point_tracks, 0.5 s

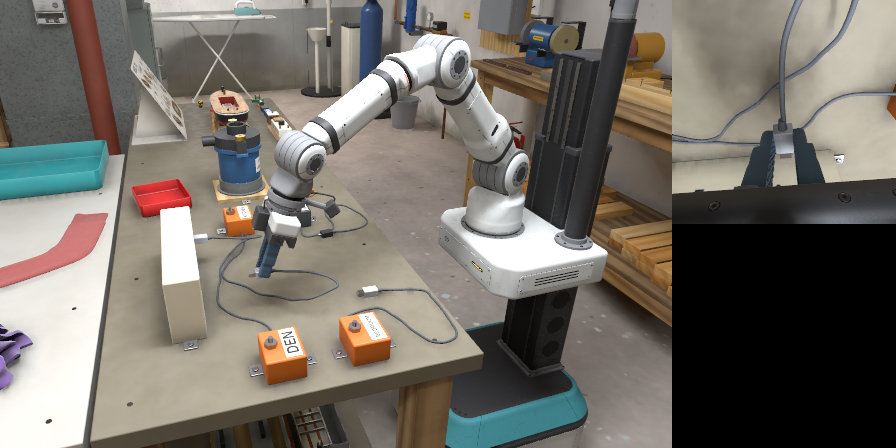R -134 80 985, -33 89 33, 29 43 -86, 17. Base. Camera 1414, 0 -89 -45
0: (281.8, 208.4, 0.945)
1: (261.2, 261.6, 1.001)
2: (264.6, 271.5, 0.969)
base: (0.000, 0.000, 0.000)

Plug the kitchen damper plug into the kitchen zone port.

0: (250.7, 227.8, 0.902)
1: (230.6, 285.0, 0.948)
2: (232.1, 291.0, 0.931)
